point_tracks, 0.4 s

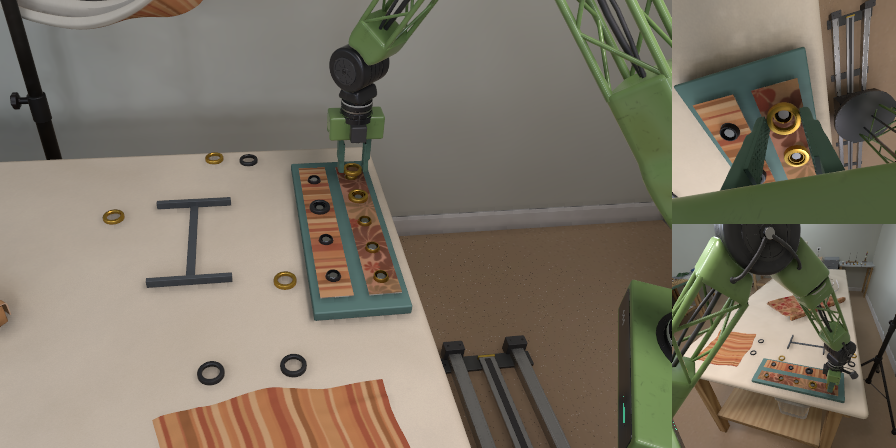R 36 -118 1339, -4 78 62, 99 -5 13, 40. Base. Camera 784, 4 -78 -62
0: (354.7, 119.4, 1.264)
1: (337.6, 169.2, 1.335)
2: (365.2, 168.0, 1.343)
base: (0.000, 0.000, 0.000)

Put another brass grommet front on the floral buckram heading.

0: (354.3, 122.3, 1.267)
1: (339.0, 171.7, 1.338)
2: (363.0, 170.6, 1.345)
